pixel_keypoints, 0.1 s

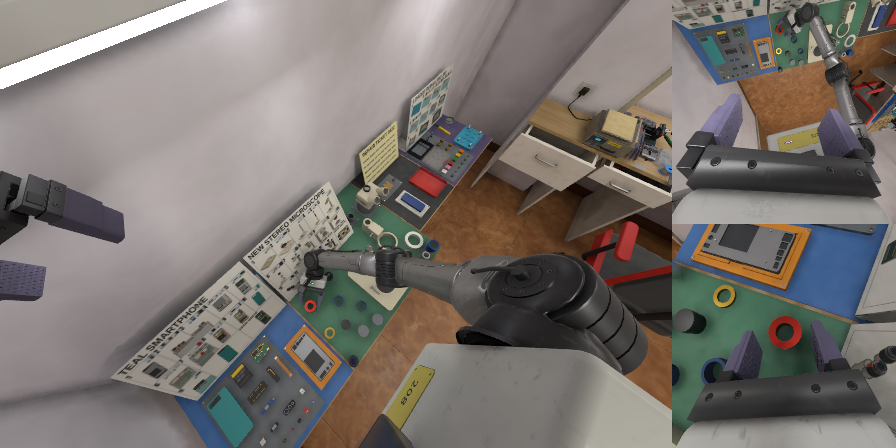R -100 300 887, -15 96 23, -98 -17 9, 62. L -277 30 230, 27 39 88, 82 -57 0, 94. Base. Camera 971, 0 -46 -89

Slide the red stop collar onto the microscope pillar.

R477578506483621506463615506 L072453499
